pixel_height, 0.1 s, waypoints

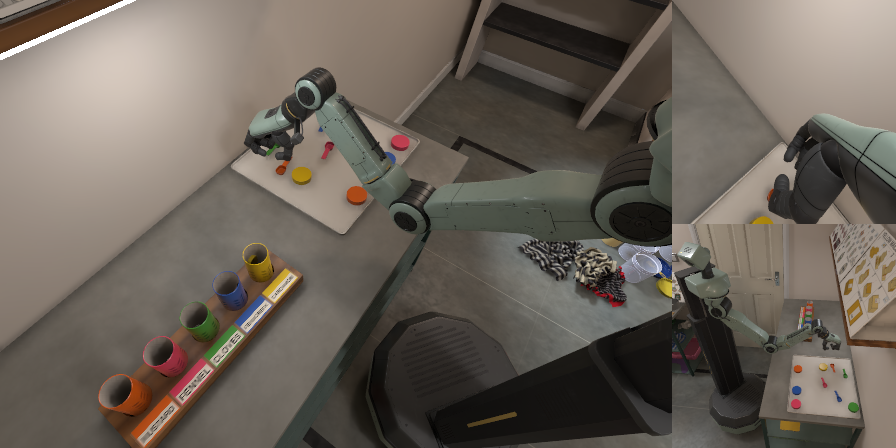R -144 699 682, 2 100 4, -96 1 28, 11, tips 22 35 129, 23 78 130, 8 53 90, -13 48 80. Base. Camera 822, 3 83 56, 100 -4 0

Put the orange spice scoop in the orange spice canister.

R282148083476510509500t500500499i499499500m500500500r500500500 B500500500
